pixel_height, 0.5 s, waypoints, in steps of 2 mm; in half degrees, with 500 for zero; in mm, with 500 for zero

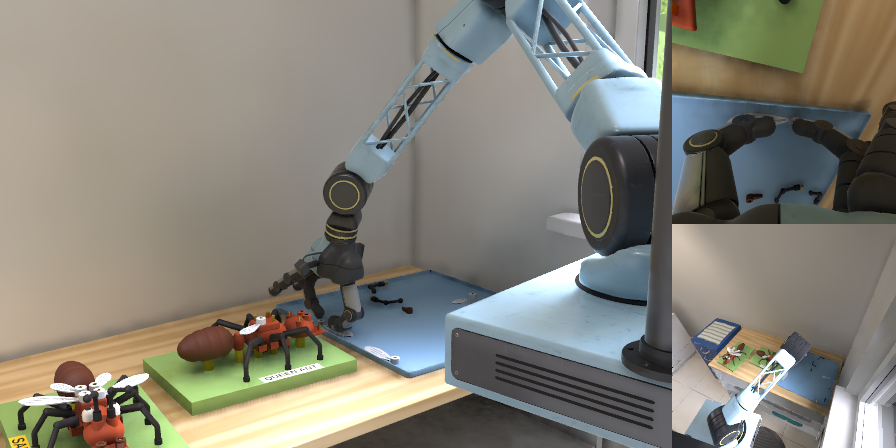R -30 562 1570, -17 97 18, -66 -25 71, 20, tips 0 -23 158, 30 124 157, 0 21 160, -30 122 159. Camera 1361, 0 23 97, 100 2 0

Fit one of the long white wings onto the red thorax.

R320310406491521492499t500500500i500501500m500500500r500504496
